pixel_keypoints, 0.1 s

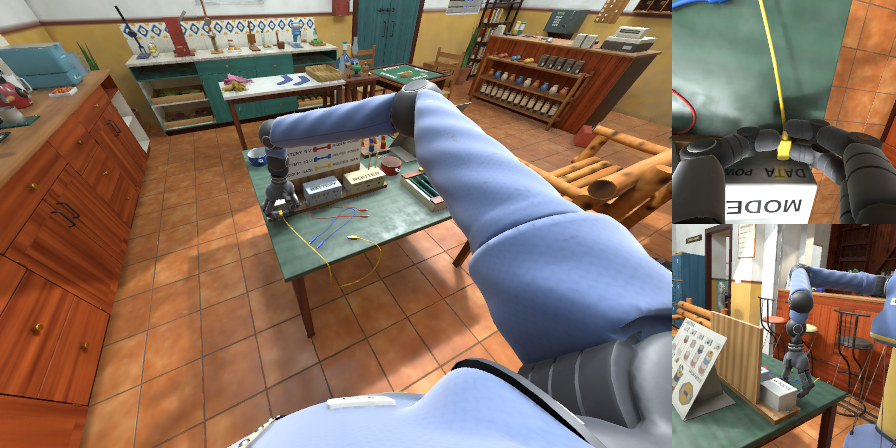R -231 -32 958, -11 73 68, -87 26 -42, 6, tips 0 -15 157, 15 11 159, -15 16 160. Base. Camera 710, 0 -69 -72

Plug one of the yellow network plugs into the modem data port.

R444453500447486497444487503t500515491i500488494m500486493 B500500500
